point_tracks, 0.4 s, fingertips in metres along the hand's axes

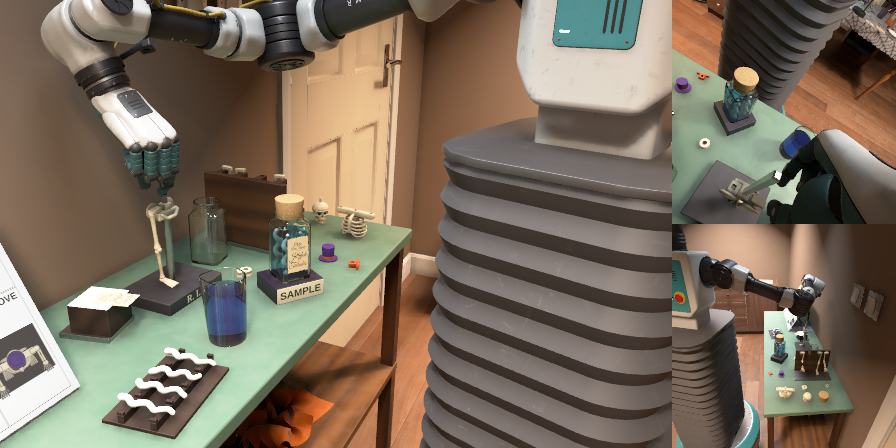R -263 -58 825, -12 85 52, 88 34 -35, 6, tips 15 32 125, 15 63 126, 6 44 72, -10 42 65, -22 39 59. Base. Camera 427, 2 -94 -34
0: (148.6, 103.5, 0.763)
1: (145.5, 180.2, 0.830)
2: (159.5, 185.8, 0.821)
3 thumb: (0.015, 0.032, 0.125)
4 index: (0.015, 0.063, 0.126)
5 middle: (0.006, 0.044, 0.072)
6 ring: (-0.010, 0.042, 0.065)
7 little: (-0.022, 0.039, 0.059)
base: (0.000, 0.000, 0.000)

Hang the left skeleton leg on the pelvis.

0: (148.3, 97.5, 0.760)
1: (145.2, 175.0, 0.826)
2: (159.5, 180.8, 0.817)
3 thumb: (0.015, 0.032, 0.124)
4 index: (0.015, 0.062, 0.126)
5 middle: (0.006, 0.044, 0.073)
6 ring: (-0.010, 0.040, 0.066)
7 little: (-0.021, 0.039, 0.060)
